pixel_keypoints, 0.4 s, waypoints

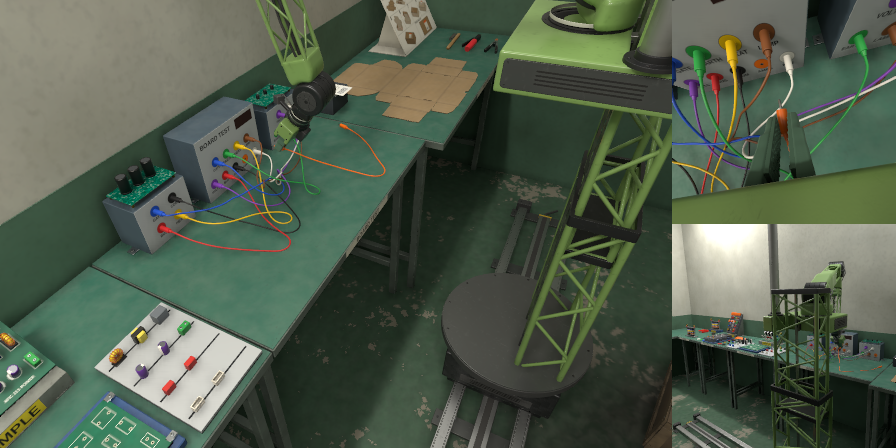R -168 -222 1319, -47 45 76, 47 -61 64, 11. Base. Camera 790, -5 -75 -65

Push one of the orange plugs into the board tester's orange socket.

R461343512439386507443382502 B500500500
